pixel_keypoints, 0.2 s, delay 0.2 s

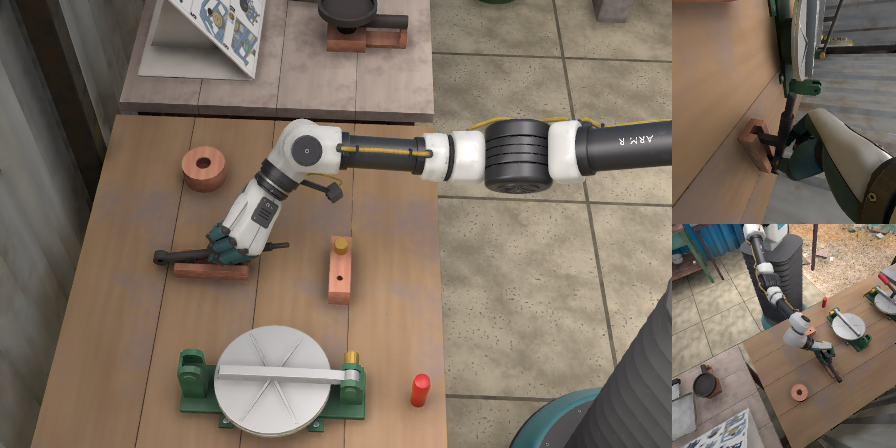R -188 44 1305, -75 36 55, -3 82 -58, 2, tips 15 33 124, 16 56 126, 6 44 72, -10 40 63, -21 39 57. Base. Camera 1148, 1 -58 -82

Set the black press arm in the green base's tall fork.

R434490489380526489379540491t501508498i501490497m500500495r500500496l501501497 B500500500
